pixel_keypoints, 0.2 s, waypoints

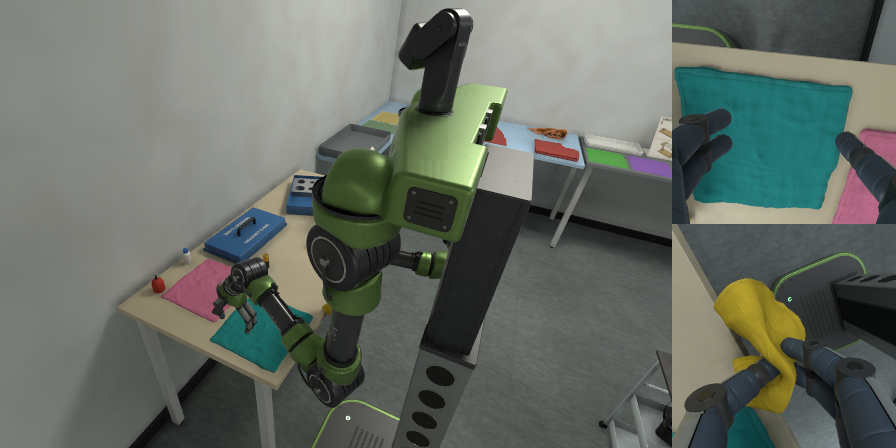R 22 256 1314, 5 88 47, 75 28 -60, 0, tips 0 -7 145, 12 6 148, -12 6 147. L -306 296 1132, -6 83 56, -91 -28 32, 84, tips 0 51 146, 12 -50 147, -12 -50 147. Base. Camera 1014, 6 -83 -56

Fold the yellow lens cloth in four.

R500569514500609513504611513t500531480i500475486m500475486 L396600500385633501415653499t500501500i500500500m500500500 B500500500
